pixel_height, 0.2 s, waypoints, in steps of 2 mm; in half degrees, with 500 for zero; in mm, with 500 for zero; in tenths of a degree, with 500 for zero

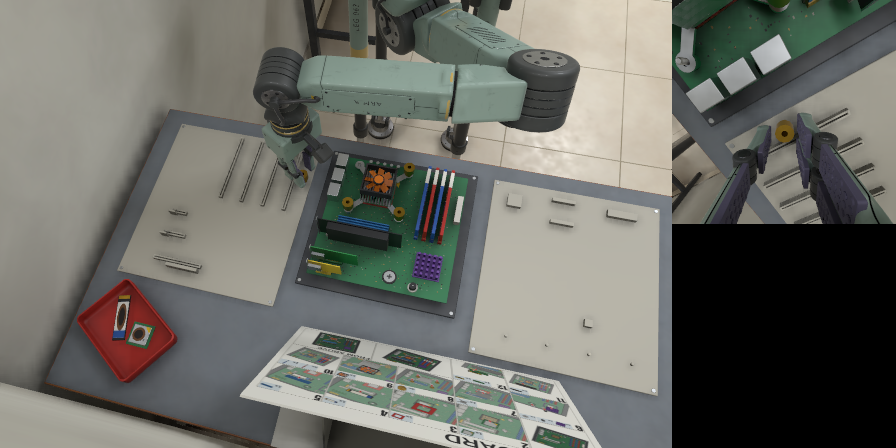R -122 854 517, 0 100 0, -70 0 -72, 25. Base. Camera 1681, -6 90 43, 100 7 0

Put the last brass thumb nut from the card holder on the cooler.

R301170410 B500500500
